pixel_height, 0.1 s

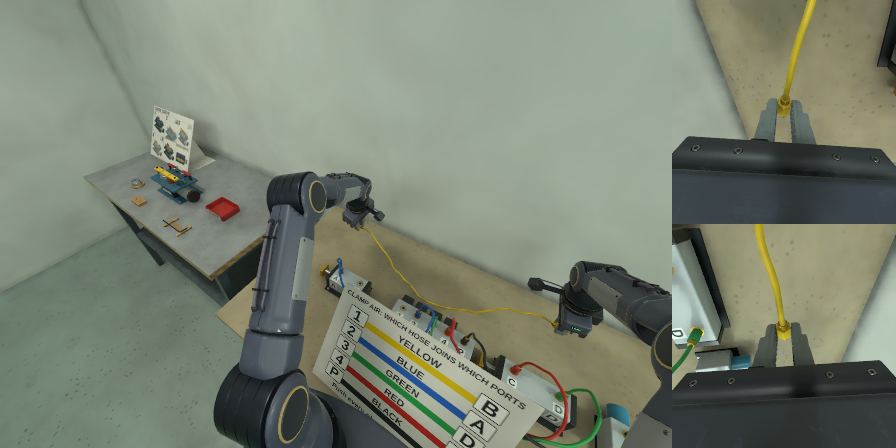R 585 651 311, 25 97 3, 50 -15 85, 16. L 85 648 698, 11 95 28, -72 27 -64, 15. Base. Camera 795, 0 68 74, 100 0 0

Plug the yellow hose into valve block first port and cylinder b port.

R553320164511496510484 L355222167492502489485 B500500500
